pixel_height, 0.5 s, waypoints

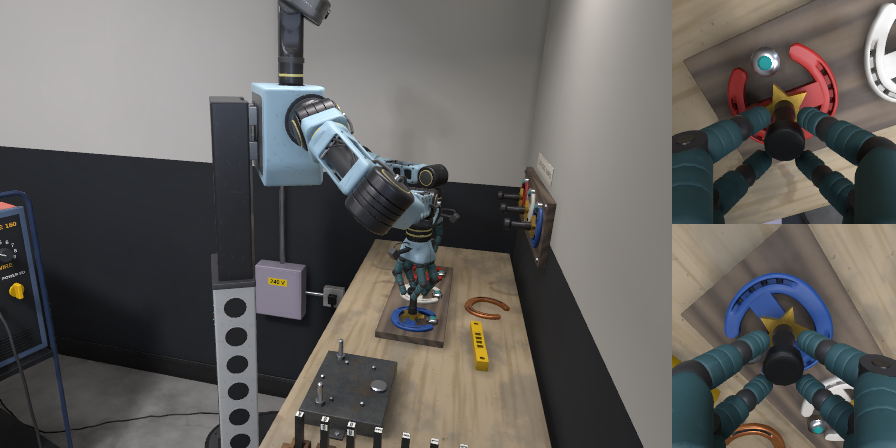R 204 510 1084, 0 100 0, -62 0 78, 18, tips 18 -17 131, 19 17 131, -19 17 131, -19 -17 131. L 284 509 1373, 0 100 0, -61 0 -79, 17, tips 18 16 131, 19 -17 131, -19 -17 131, -19 17 131. Base. Camera 609, 1 30 95, 100 -3 0

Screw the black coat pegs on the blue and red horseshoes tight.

R413289100499360499489t500506500i500495500m500495500r500505500 L425248100501360499490t500495500i500505500m500505500r500495500 B500500500
